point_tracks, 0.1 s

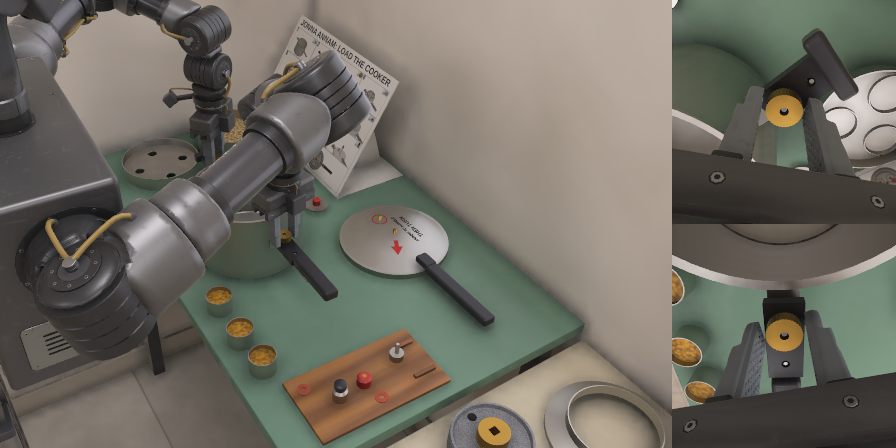R -97 21 1340, -3 78 62, 72 -42 56, 33. L -260 -144 1537, -4 78 62, 31 -58 75, 33. Base. Camera 988, 3 -78 -62
0: (282.3, 181.6, 1.265)
1: (272.5, 240.0, 1.325)
2: (293.9, 228.0, 1.355)
10: (210.1, 106.5, 1.462)
11: (219.2, 149.7, 1.557)
12: (208.5, 162.2, 1.517)
base: (0.000, 0.000, 0.000)

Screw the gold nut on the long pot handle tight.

0: (282.2, 181.0, 1.266)
1: (278.1, 242.2, 1.320)
2: (288.2, 225.4, 1.360)
10: (210.1, 106.7, 1.462)
11: (213.4, 149.2, 1.557)
12: (214.6, 162.7, 1.517)
